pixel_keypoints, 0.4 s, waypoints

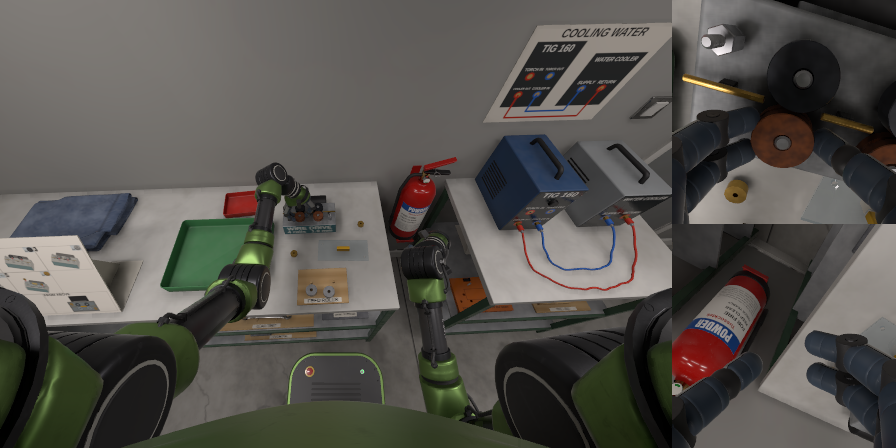R 259 69 767, 5 10 99, -82 57 -2, 27, tips 0 -23 145, 12 22 147, -12 22 146. L -141 -33 959, -5 55 83, 97 -17 17, 33, tips 0 26 145, 12 -24 146, -12 -25 146. Base. Head 0 57. Camera 1724, 0 -54 -84

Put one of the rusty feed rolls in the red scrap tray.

R595531500587526500576537500t500500500i500500500m500500500 L460447467467477469457480472t500474489i500522492m500520494 B500500500 E499499
